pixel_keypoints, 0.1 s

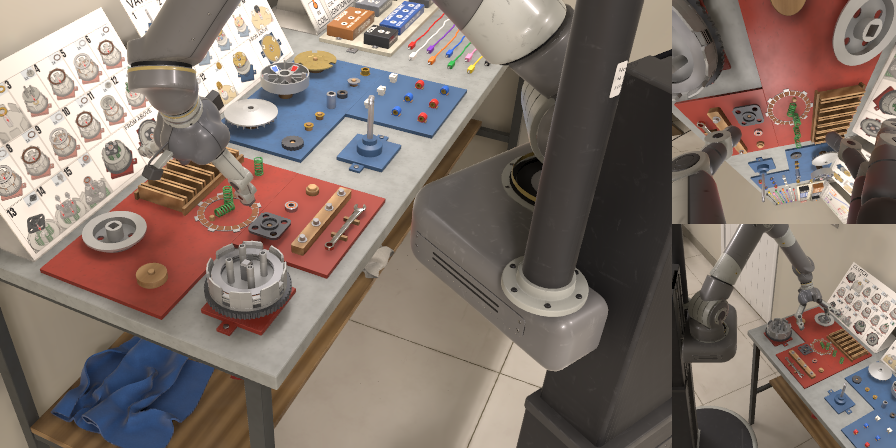R -200 -80 1275, 11 46 88, -80 -49 35, 115, tips 0 -70 176, 30 123 159, 0 68 178, -30 122 160. Base. Camera 862, 1 -79 -61

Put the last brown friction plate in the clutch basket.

R358360509405449508349394507t500501500i500502498m500495500r500503498 B500500500
